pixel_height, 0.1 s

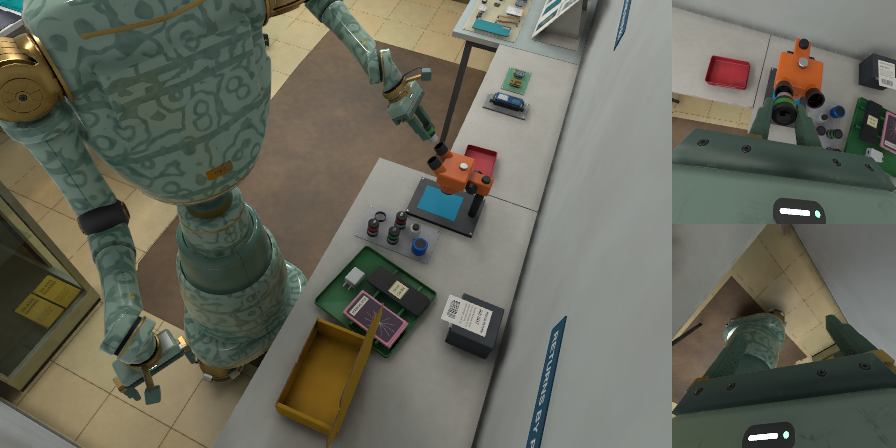R -335 961 306, 0 100 0, -79 0 -62, 110. L 248 859 912, 64 71 -30, -42 0 -91, 29. Base. Camera 1093, 1 81 58, 100 -1 0

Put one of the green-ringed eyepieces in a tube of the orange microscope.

R162375132 L427131231500500500490
